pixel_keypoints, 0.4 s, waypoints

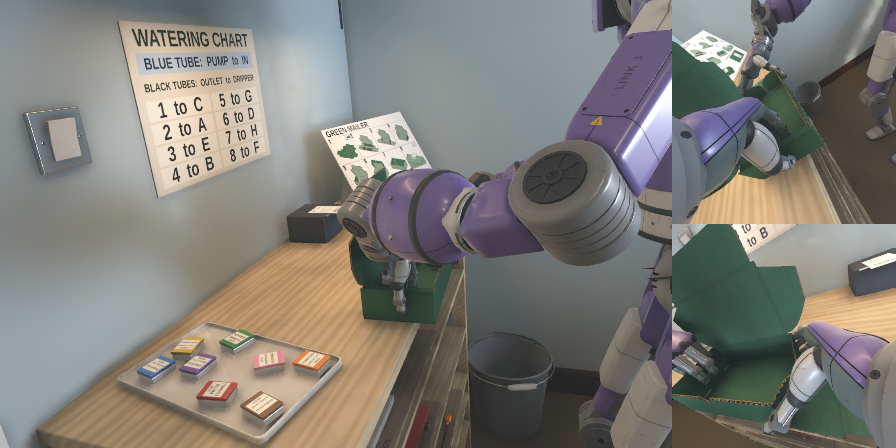R 178 71 1017, -26 80 -55, -92 -2 40, 96, tips 11 -20 118, 20 119 115, 4 118 119, -13 114 118. L 116 132 836, 11 95 30, -34 32 -89, 26, tips 15 -28 123, 23 -68 125, 6 -70 125, -10 -40 63. Base. Camera 1241, -11 -95 -30

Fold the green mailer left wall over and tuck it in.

R592482500t501506502i500497502m500498501r500500500 L558522478564621507567609483t500491498i500507499m500506499r500500499 B500500500
